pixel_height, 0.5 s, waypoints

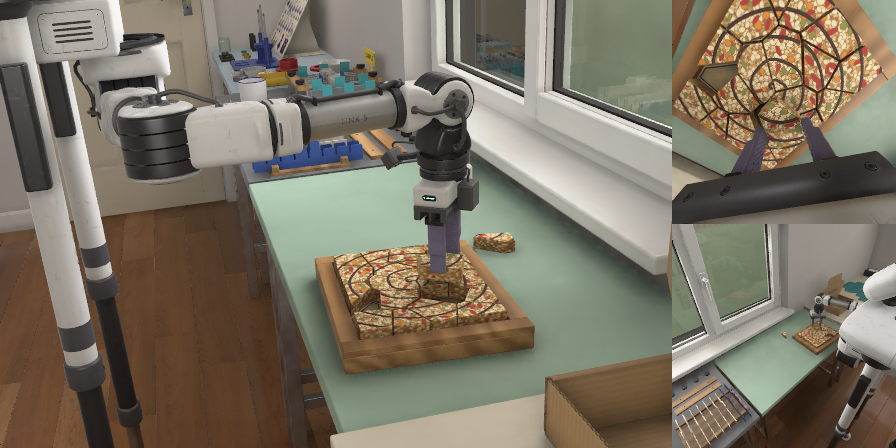R 123 451 1000, 1 100 1, 45 -1 89, 49. Base. Camera 542, -3 37 93, 100 7 0

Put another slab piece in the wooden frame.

R447267085499507500498
